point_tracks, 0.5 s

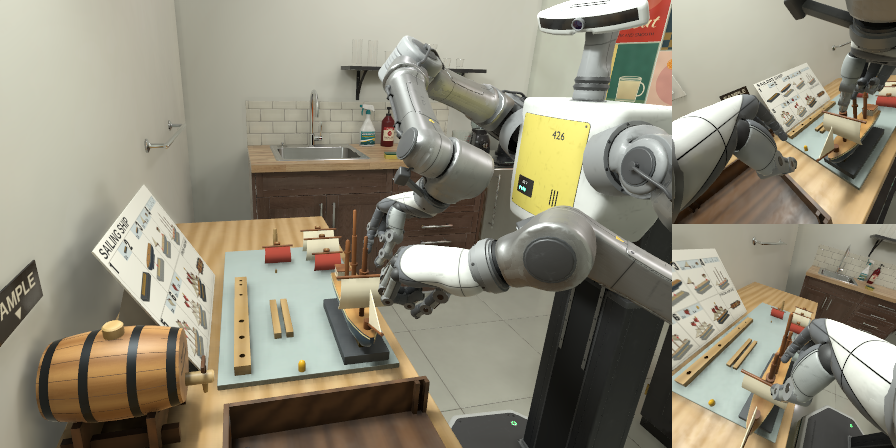R 71 54 799, -39 89 24, -26 -35 90, 24, tips 14 23 134, 17 79 135, 7 48 79, -11 43 71. L 99 115 631, -23 69 69, 91 39 -9, 18, tips 15 -27 135, 17 -75 136, 7 -47 80, -11 -43 71. Base. Camera 536, 2 -94 -34
0: (400.6, 193.8, 0.770)
1: (377.1, 257.0, 0.779)
2: (369.2, 247.2, 0.818)
3: (0.014, 0.023, 0.134)
4: (0.017, 0.079, 0.135)
5: (0.007, 0.048, 0.079)
6: (-0.011, 0.043, 0.071)
10: (433.3, 248.8, 0.548)
11: (413.8, 306.5, 0.629)
12: (389.9, 295.9, 0.633)
13: (0.015, -0.027, 0.135)
14: (0.017, -0.075, 0.136)
15: (0.007, -0.047, 0.080)
16: (-0.011, -0.043, 0.071)
base: (0.000, 0.000, 0.000)

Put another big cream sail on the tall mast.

0: (397.2, 180.6, 0.849)
1: (376.1, 238.2, 0.858)
2: (369.1, 230.2, 0.897)
4: (0.017, 0.078, 0.135)
5: (0.007, 0.048, 0.080)
10: (433.5, 248.6, 0.548)
11: (413.8, 306.3, 0.630)
12: (390.1, 295.8, 0.633)
